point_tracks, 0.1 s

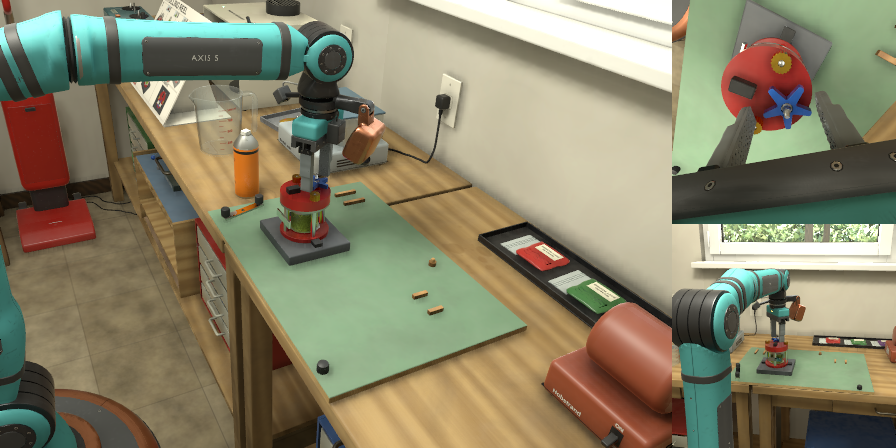R -36 -85 1058, -6 85 52, 42 -45 79, 61. Camera 621, 6 -85 -52
0: (318.0, 112.5, 0.996)
1: (304.6, 184.6, 1.025)
2: (324.6, 167.3, 1.090)

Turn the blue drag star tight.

0: (319.2, 112.8, 0.995)
1: (321.1, 186.4, 1.024)
2: (311.6, 166.1, 1.091)
